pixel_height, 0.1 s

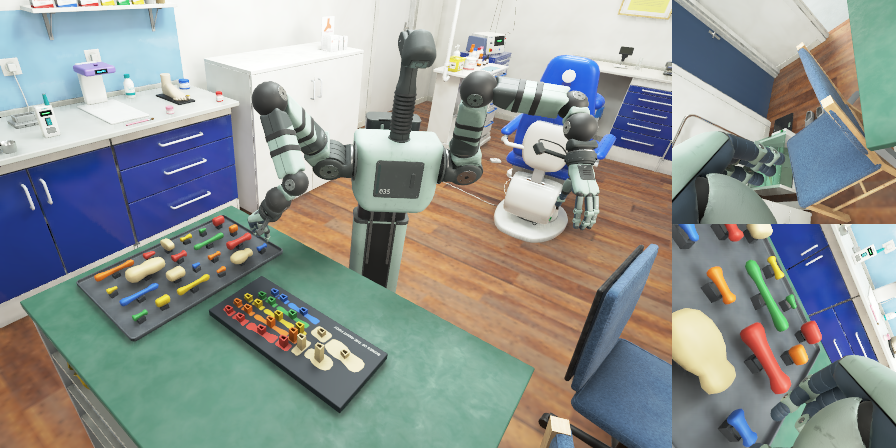R -189 720 1034, 13 98 15, -80 1 60, 12, tips 13 21 104, 13 56 105, 5 37 63, -9 34 55. L 576 477 836, 0 100 0, -1 0 100, 81, tips 13 10 103, 18 -89 104, 3 -89 105, -11 -90 102. Base. Camera 796, 3 54 84, 100 -5 0

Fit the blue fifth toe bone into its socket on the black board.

R259238062500505501501t500500500i500500500m500500500r500500500 L567213318500500500500 B500500500
